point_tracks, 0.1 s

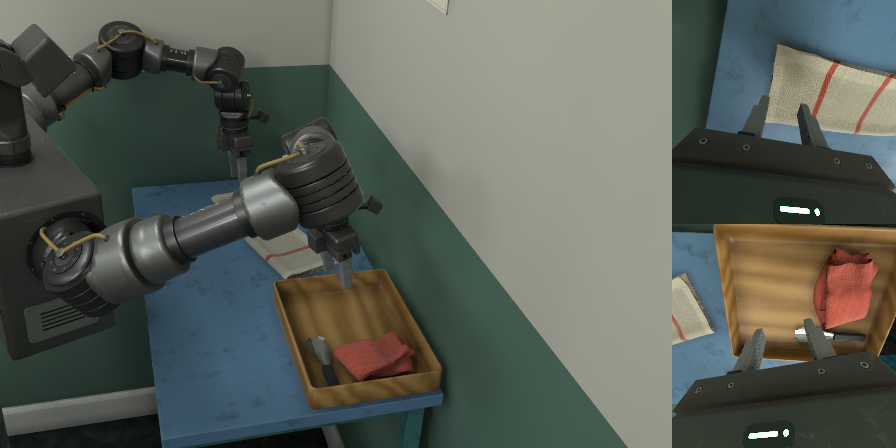R 3 94 1472, 9 80 59, 52 46 -72, 54. L -242 -120 1939, 2 89 46, 48 40 -78, 40. Base. Camera 969, 6 -86 -51
0: (330.3, 221.5, 1.401)
1: (326.5, 262.7, 1.499)
2: (346.9, 282.8, 1.445)
10: (234.2, 129.2, 1.884)
11: (242.5, 178.9, 1.916)
12: (233.3, 170.5, 1.963)
base: (0.000, 0.000, 0.000)

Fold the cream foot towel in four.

0: (330.1, 221.3, 1.401)
1: (326.2, 262.6, 1.499)
2: (346.7, 282.6, 1.445)
10: (233.6, 135.0, 1.893)
11: (242.1, 184.3, 1.924)
12: (232.9, 175.8, 1.972)
